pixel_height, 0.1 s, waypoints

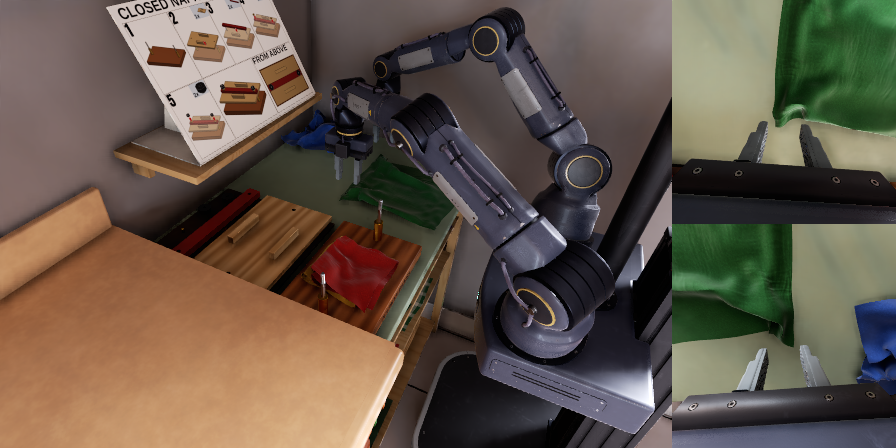R 153 614 1212, 2 100 5, -89 0 45, 40. L 39 613 997, 0 100 0, 89 0 -45, 40. Base. Camera 680, 1 61 79, 100 -1 0

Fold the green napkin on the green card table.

R398140076500500498504 L363176076499500499503 B500500500
